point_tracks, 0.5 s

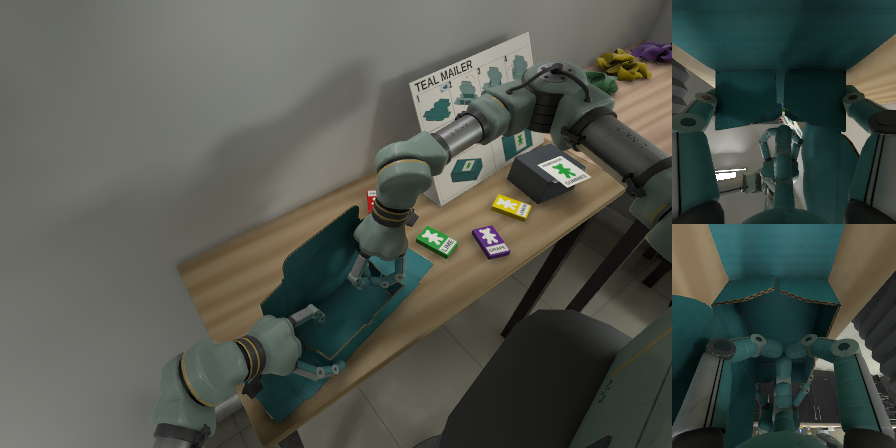R 59 110 717, -18 81 56, 29 59 -76, 4, tips 0 -10 133, 8 5 133, -9 5 133. L -32 182 675, 60 -6 80, -80 0 60, 87, tips 0 72 145, 61 -43 146, -7 -4 139. Base. Camera 675, -4 -67 -74
0: (382.7, 230.7, 0.650)
1: (364.2, 277.1, 0.726)
2: (368.7, 286.2, 0.707)
3: (0.000, -0.010, 0.133)
4: (0.008, 0.005, 0.133)
5: (-0.009, 0.005, 0.133)
10: (266.6, 347.4, 0.579)
11: (294.5, 321.0, 0.707)
12: (341.2, 330.6, 0.643)
13: (0.000, 0.072, 0.145)
14: (0.061, -0.043, 0.146)
15: (-0.007, -0.004, 0.139)
base: (0.000, 0.000, 0.000)

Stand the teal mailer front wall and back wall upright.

0: (388.7, 221.3, 0.648)
1: (368.8, 269.7, 0.722)
2: (373.7, 278.5, 0.703)
3: (0.000, -0.011, 0.133)
4: (0.009, 0.005, 0.133)
10: (264.5, 345.6, 0.581)
11: (295.2, 320.0, 0.705)
12: (335.6, 327.8, 0.649)
13: (0.000, 0.053, 0.148)
14: (0.038, -0.013, 0.149)
15: (-0.006, -0.004, 0.138)
